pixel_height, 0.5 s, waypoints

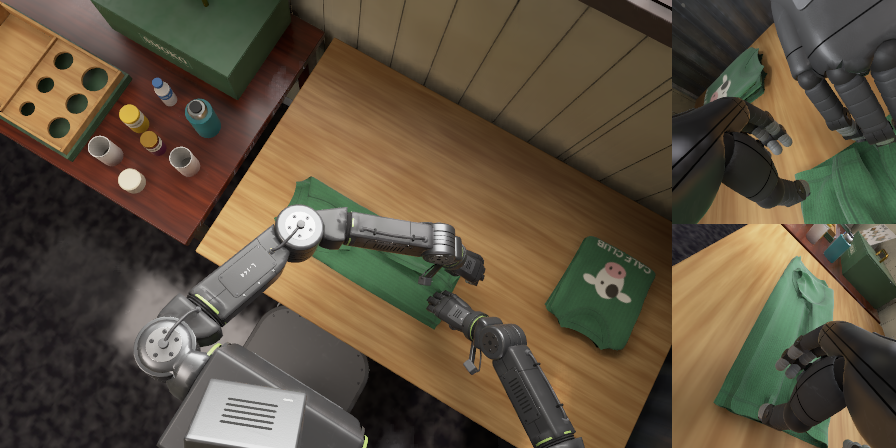R 252 1172 -4, 0 100 0, -78 0 63, 36, tips 12 15 104, 18 64 106, 4 64 105, -10 65 102, -24 66 92. L 299 1171 90, 0 100 0, -92 0 39, 36, tips 13 -15 104, 18 -64 105, 3 -64 105, -11 -64 103, -23 -66 91. Base. Camera 1248, 0 98 18, 100 0 0

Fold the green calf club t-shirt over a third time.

R435315011505500509501t500500500i500500500m500500500r500500500l500501500 L454276013505500509501t500500500i500500500m500501500r500500500l500500500 B500500500
